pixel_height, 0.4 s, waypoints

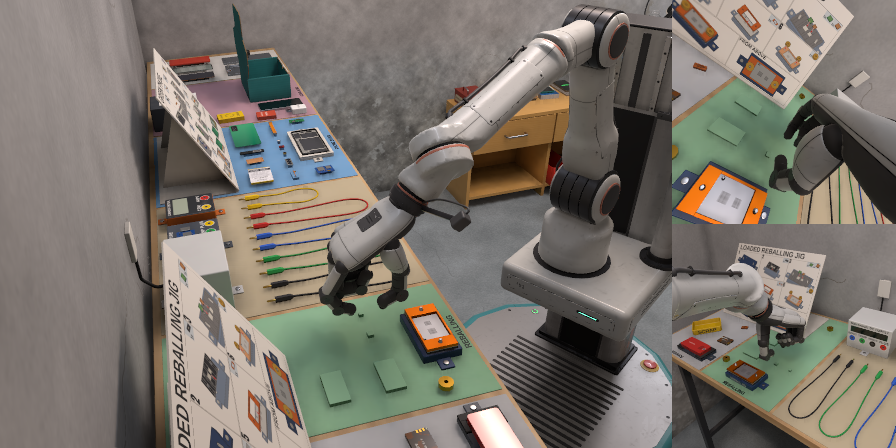R 23 670 800, 0 100 -2, -97 0 -26, 20, tips 24 37 155, 24 95 157, 9 62 106, -14 57 93, -30 55 84. Base. Camera 721, -2 53 85, 100 4 0

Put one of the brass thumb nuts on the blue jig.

R308309051500500503494t500504499i500497498m500500499r500500500l501501499 B500500500
